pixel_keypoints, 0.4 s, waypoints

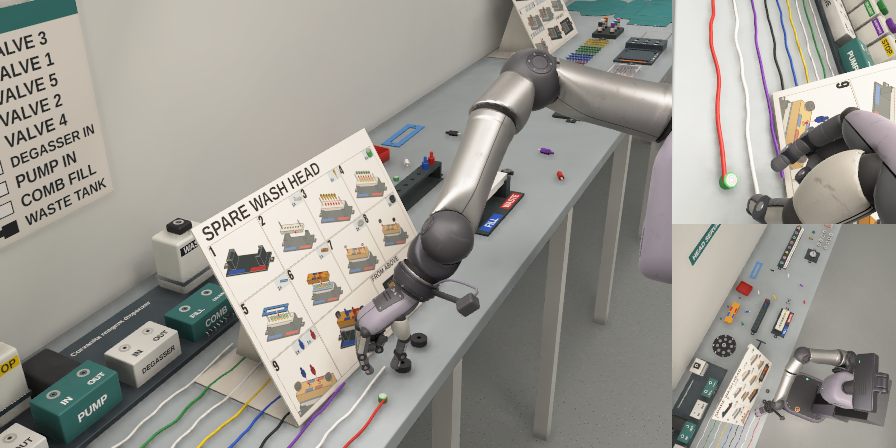R 64 194 1057, 5 89 46, -97 15 -19, 13, tips 13 22 104, 13 58 105, 6 36 63, -8 34 56. Base. Camera 711, -5 -89 -45

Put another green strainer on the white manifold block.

R543645510558747510533755509t500500500i500500499m500501499r500500500 B500500500
